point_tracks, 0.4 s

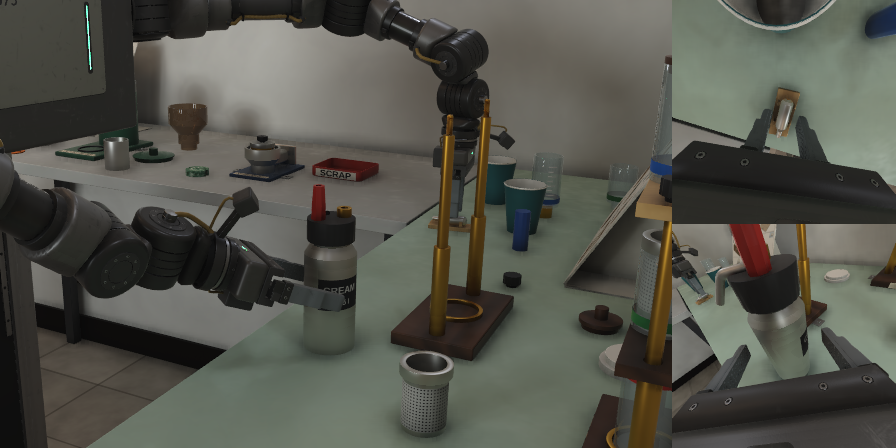R -27 77 1023, 84 24 49, 42 27 -86, 100. L 223 -31 1541, -3 96 29, -29 27 -92, 35. Camera 454, 2 -96 -29
0: (226.1, 264.1, 0.964)
1: (294.7, 269.8, 1.074)
2: (333.4, 301.9, 0.971)
10: (458.4, 143.9, 1.506)
11: (451.5, 210.5, 1.516)
12: (456.1, 203.0, 1.567)

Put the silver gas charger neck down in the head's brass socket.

0: (244.0, 289.3, 0.983)
1: (310.0, 291.5, 1.093)
2: (349.5, 325.4, 0.989)
10: (457.8, 152.6, 1.512)
11: (450.9, 218.9, 1.521)
12: (455.6, 211.2, 1.572)
